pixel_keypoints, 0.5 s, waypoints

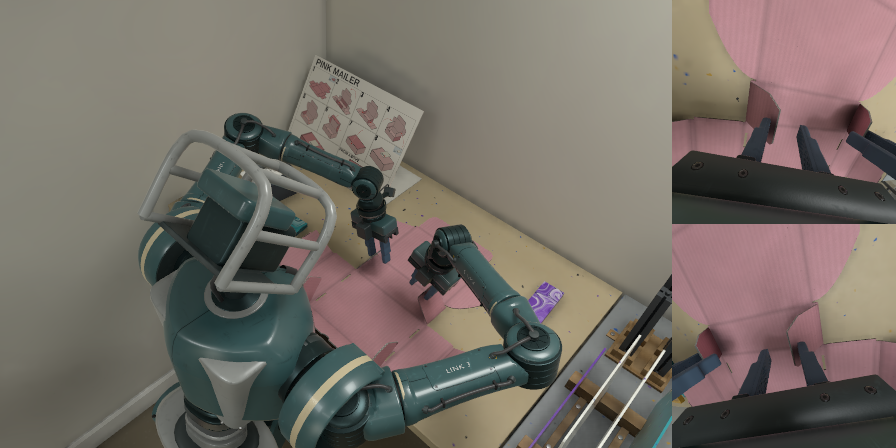R 201 148 1272, -17 55 82, 66 68 -32, 38. L 106 74 1343, 17 80 58, 67 34 -66, 38. Base. Camera 1089, 1 -70 -71

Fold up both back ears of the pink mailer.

R596575532568591530582614536 L535509525553572517539564516
